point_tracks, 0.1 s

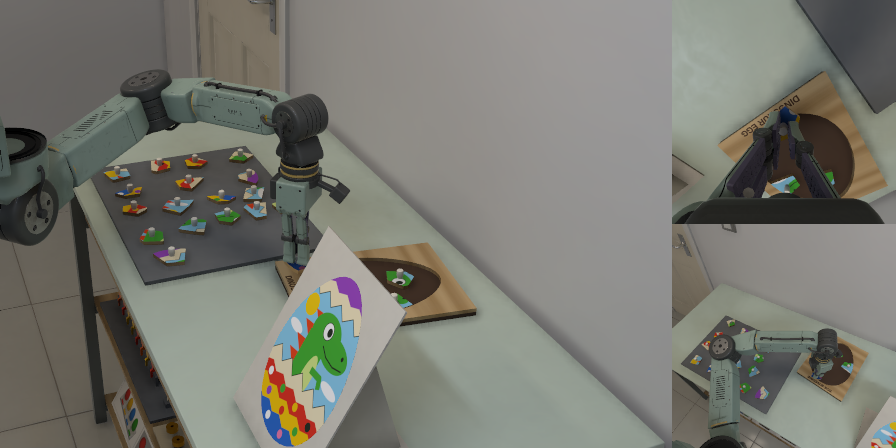R -64 47 1738, -3 88 47, 33 -44 84, 9. Base. Camera 1766, 2 -88 -47
0: (298.4, 187.8, 1.682)
1: (294.7, 254.5, 1.726)
2: (300.8, 246.7, 1.751)
base: (0.000, 0.000, 0.000)

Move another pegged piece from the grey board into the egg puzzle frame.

0: (310.0, 194.2, 1.671)
1: (306.4, 259.9, 1.719)
2: (312.5, 254.8, 1.735)
